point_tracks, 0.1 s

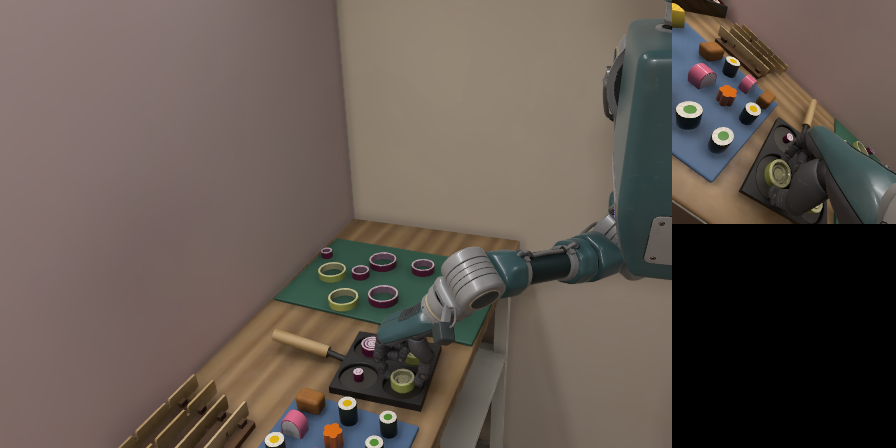R 107 247 914, 7 89 45, -92 -11 37, 22, tips 15 20 124, 15 71 125, 6 44 72, -10 40 65, -22 39 58. Base. Camera 660, -9 -90 -43
0: (399.1, 314.3, 0.860)
1: (413.4, 377.2, 0.907)
2: (388.5, 371.7, 0.922)
3: (0.015, 0.020, 0.124)
4: (0.015, 0.071, 0.125)
5: (0.006, 0.044, 0.072)
6: (-0.010, 0.040, 0.065)
7: (-0.022, 0.039, 0.058)
base: (0.000, 0.000, 0.000)

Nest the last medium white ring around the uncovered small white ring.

0: (399.4, 316.5, 0.862)
1: (413.6, 379.1, 0.909)
2: (388.7, 373.6, 0.924)
3: (0.015, 0.019, 0.124)
4: (0.015, 0.072, 0.125)
5: (0.006, 0.044, 0.073)
7: (-0.021, 0.039, 0.059)
